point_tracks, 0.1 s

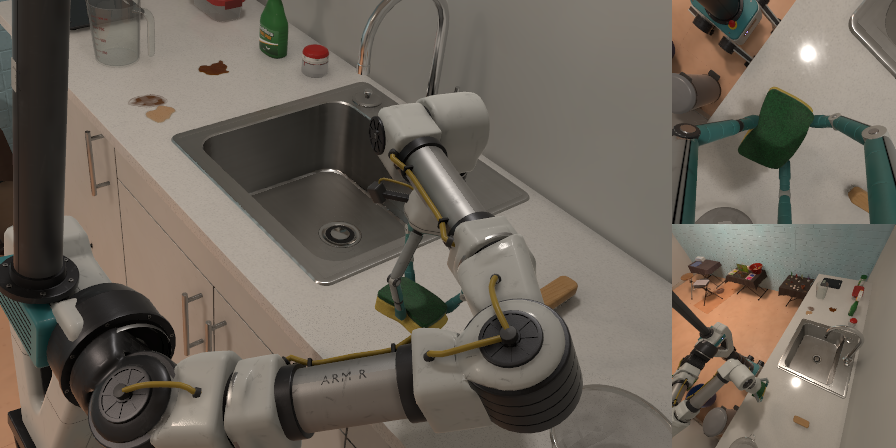R 120 109 1236, -8 79 61, 69 -40 60, 65, tips 0 -39 200, 33 20 200, -33 20 200. Base. Camera 1852, 8 -79 -60
0: (430.9, 233.4, 1.163)
1: (399.6, 312.4, 1.210)
2: (437.0, 285.8, 1.262)
3: (0.000, -0.039, 0.200)
4: (0.033, 0.020, 0.200)
5: (-0.033, 0.020, 0.200)
base: (0.000, 0.000, 0.000)

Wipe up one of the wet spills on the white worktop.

0: (429.9, 232.2, 1.165)
1: (402.3, 308.9, 1.216)
2: (433.0, 287.1, 1.259)
3: (0.000, -0.034, 0.199)
4: (0.029, 0.017, 0.200)
5: (-0.029, 0.017, 0.200)
base: (0.001, 0.018, 0.000)
